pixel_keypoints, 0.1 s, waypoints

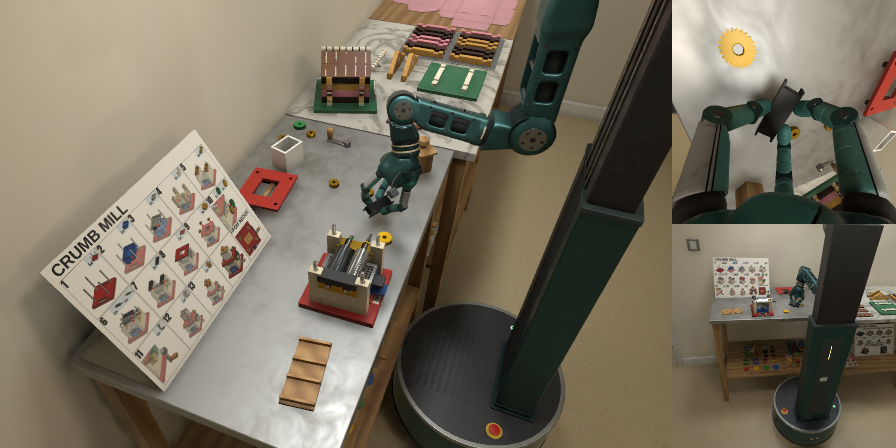R 99 -54 1193, -36 59 72, -63 -72 28, 29, tips 0 -26 152, 18 11 151, -18 11 150. Base. Camera 1700, 0 -72 -69

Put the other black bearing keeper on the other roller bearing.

R559413474545475478538458480t500512495i496493497m504492497 B500500500
